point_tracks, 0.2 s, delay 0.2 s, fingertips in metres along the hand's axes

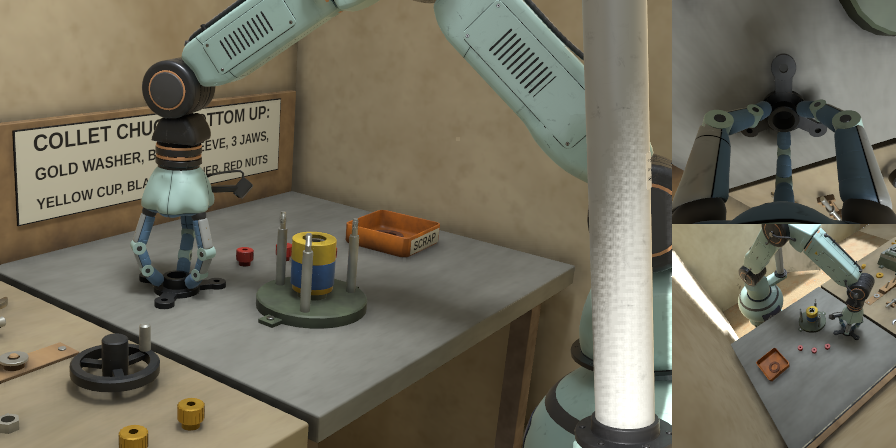R -215 66 1151, -6 96 29, -11 28 -95, 35, tips 0 -25 147, 22 12 147, -23 13 148. Base. Camera 434, 6 -96 -29
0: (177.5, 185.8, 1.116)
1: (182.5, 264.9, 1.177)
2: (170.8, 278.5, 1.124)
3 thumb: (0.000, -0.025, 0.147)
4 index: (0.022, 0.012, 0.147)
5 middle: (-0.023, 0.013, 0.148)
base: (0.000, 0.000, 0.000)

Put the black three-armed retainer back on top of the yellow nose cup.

0: (177.8, 183.2, 1.115)
1: (180.9, 264.7, 1.167)
2: (173.1, 273.7, 1.132)
3 thumb: (0.000, -0.010, 0.141)
4 index: (0.003, 0.002, 0.137)
5 middle: (-0.002, 0.000, 0.137)
